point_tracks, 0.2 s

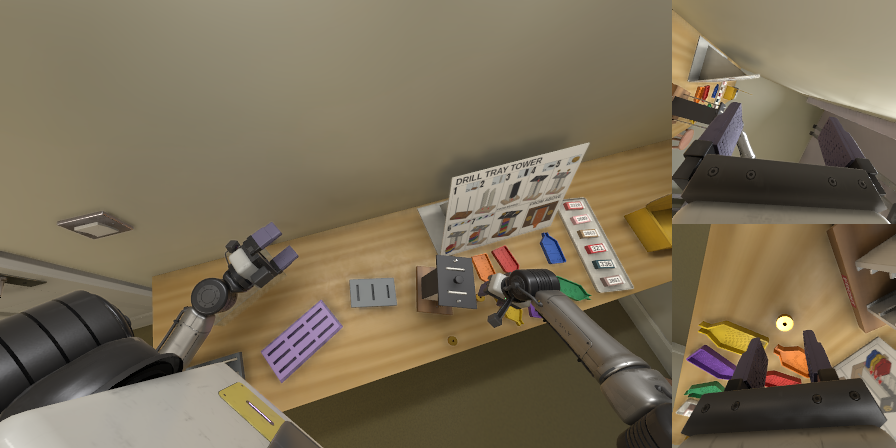R 463 210 770, 0 39 92, -87 -46 19, 46. L -120 43 579, 76 -62 21, -21 -54 -82, 94. Base. Camera 868, 0 -39 -92
0: (517.5, 287.2, 0.660)
1: (502.2, 299.5, 0.764)
2: (480.3, 288.2, 0.776)
10: (236.0, 278.1, 0.553)
11: (270.7, 229.2, 0.533)
12: (290.1, 253.7, 0.626)
base: (0.000, 0.000, 0.000)

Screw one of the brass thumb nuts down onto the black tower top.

0: (511.6, 288.3, 0.679)
1: (497.6, 300.0, 0.783)
2: (476.3, 289.0, 0.796)
10: (236.0, 278.0, 0.553)
11: (270.7, 229.1, 0.533)
12: (290.1, 253.7, 0.626)
